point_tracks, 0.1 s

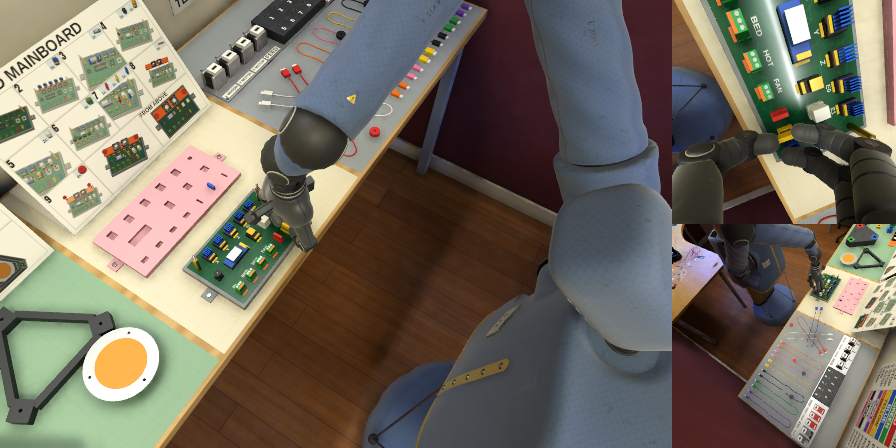R -91 4 989, -7 38 92, -56 -78 28, 6, tips 0 -17 158, 15 17 160, -15 7 159. Base. Camera 1618, 3 -52 -85
0: (287.5, 199.1, 0.878)
1: (292.4, 230.5, 0.985)
2: (285.2, 220.0, 0.992)
3: (0.000, -0.017, 0.158)
4: (0.015, 0.017, 0.160)
5: (-0.015, 0.007, 0.159)
base: (0.000, 0.000, 0.000)

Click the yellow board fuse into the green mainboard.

0: (287.1, 199.7, 0.880)
1: (291.2, 229.7, 0.988)
2: (285.7, 221.7, 0.993)
3: (0.000, -0.012, 0.156)
4: (0.015, 0.010, 0.157)
5: (-0.015, 0.005, 0.158)
